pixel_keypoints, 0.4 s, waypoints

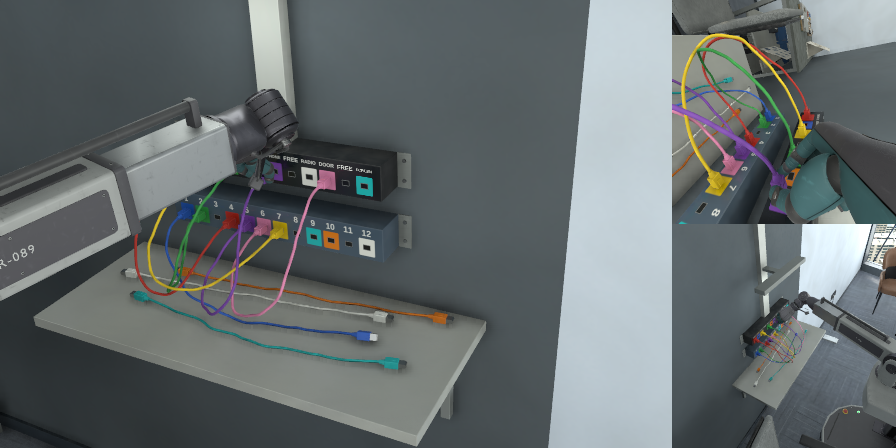R -130 -83 1377, 35 40 85, -88 -18 45, 0, tips 14 36 122, 16 61 122, 7 32 70, -8 29 64, -17 31 56. Base. Camera 820, -5 -89 -46

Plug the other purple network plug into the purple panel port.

R395378501432430500421426501t503516493i502487496m500500500r500500499l501500501 B500500500
